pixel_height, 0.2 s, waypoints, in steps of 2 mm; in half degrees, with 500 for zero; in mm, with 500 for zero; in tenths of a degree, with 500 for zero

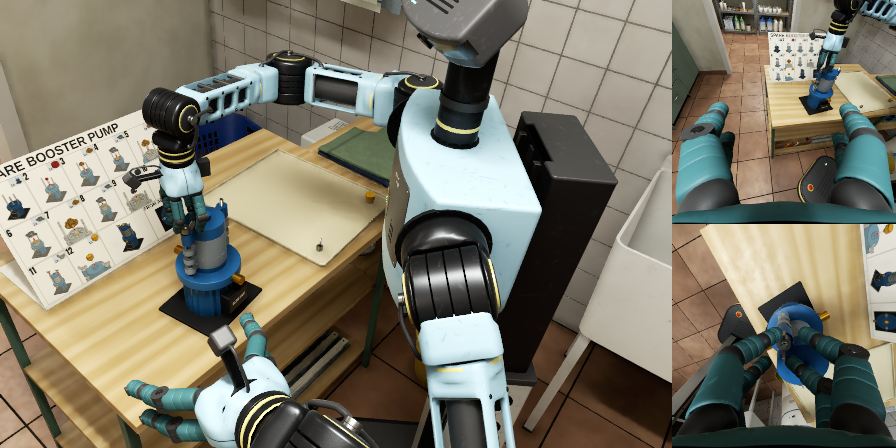R -227 636 782, 0 100 1, -51 -1 86, 15, tips 18 -9 131, 19 23 131, -19 9 132, -19 -23 131. L -104 487 356, -56 43 71, 76 -8 65, 112, tips 19 66 131, 19 -66 131, -19 -66 131, -19 66 131. Base. Camera 1670, 5 62 78, 100 -8 0

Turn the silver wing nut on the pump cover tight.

R184221516500623501498t501502500i500501499m500499498r500500500 L201367591500500500500 B500500500
